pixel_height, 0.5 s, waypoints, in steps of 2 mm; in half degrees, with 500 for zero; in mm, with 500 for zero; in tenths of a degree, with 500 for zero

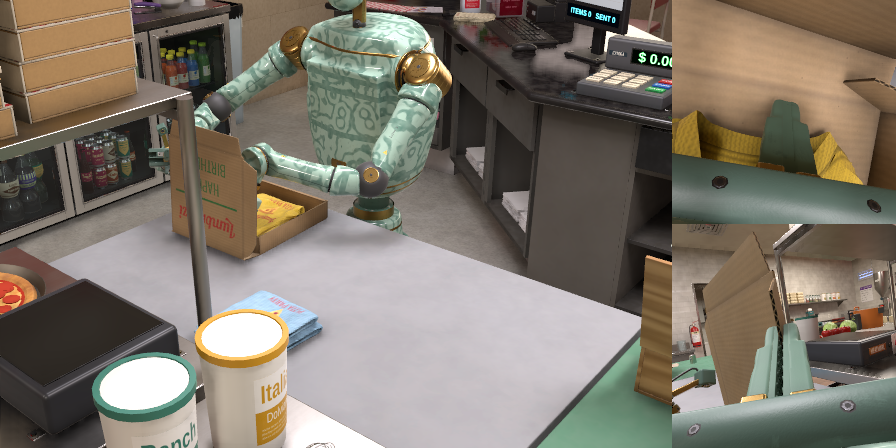R -434 747 1988, 19 -43 -88, -98 -5 -19, 2. L -307 939 1938, -48 86 -18, -73 -28 63, 0. Base. Camera 1810, -1 43 90, 100 1 0

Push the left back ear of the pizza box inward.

R169150535500499500499 L221231432501500500500 B500500500
